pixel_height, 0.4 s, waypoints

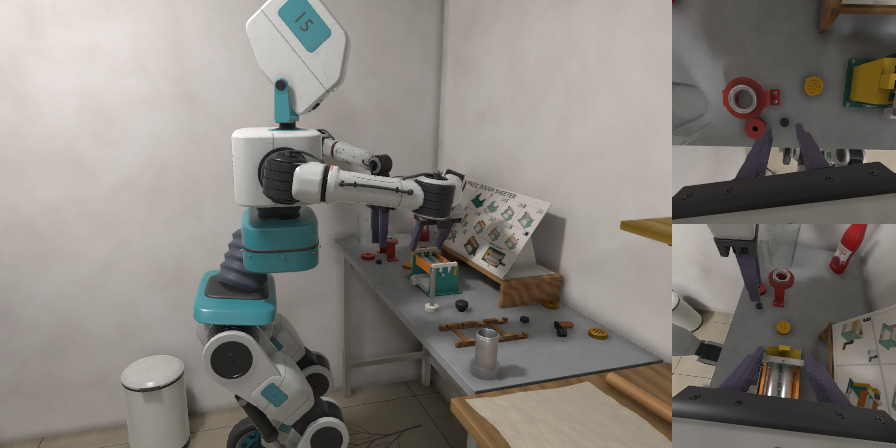R 271 429 1432, -14 83 54, 97 1 25, 74. L 141 457 1574, 0 100 0, 41 0 -91, 43. Base. Camera 536, 0 24 97, 100 1 0

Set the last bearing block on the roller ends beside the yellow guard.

R425247099500500499490 B500500500
